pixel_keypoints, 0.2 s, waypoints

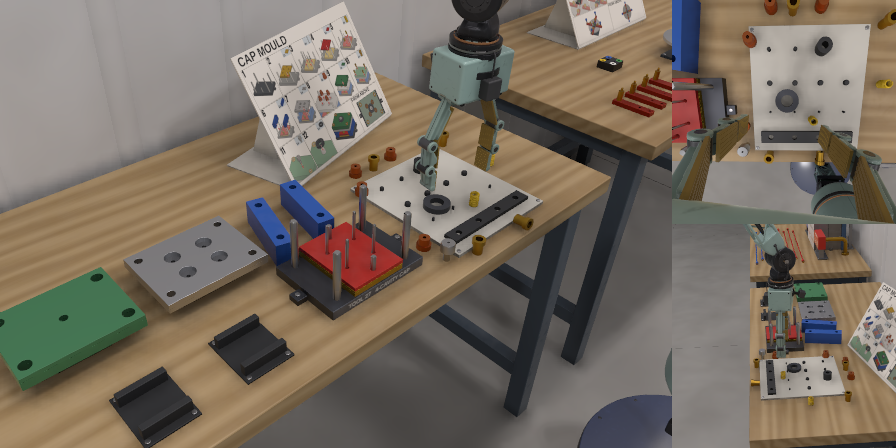R 230 -103 1264, -2 81 58, 84 -31 46, 126. Camera 780, 0 -80 -60

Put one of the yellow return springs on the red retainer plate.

R642333523605432526661400521
